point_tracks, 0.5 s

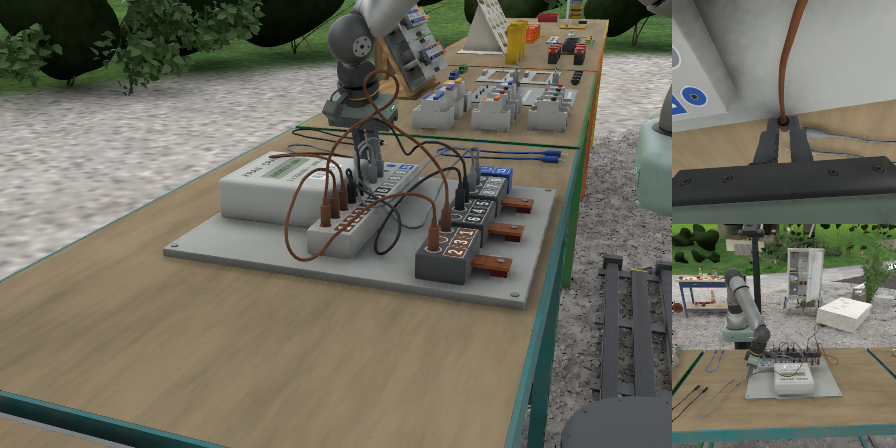R 58 -116 1254, 15 79 60, -90 -15 41, 12. Base. Camera 1170, -1 -94 -35
0: (359.2, 96.9, 1.182)
1: (376.0, 158.4, 1.248)
2: (359.6, 156.5, 1.261)
base: (0.000, 0.000, 0.000)

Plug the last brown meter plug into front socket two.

0: (360.3, 38.7, 1.148)
1: (373.4, 105.0, 1.216)
2: (362.7, 103.7, 1.225)
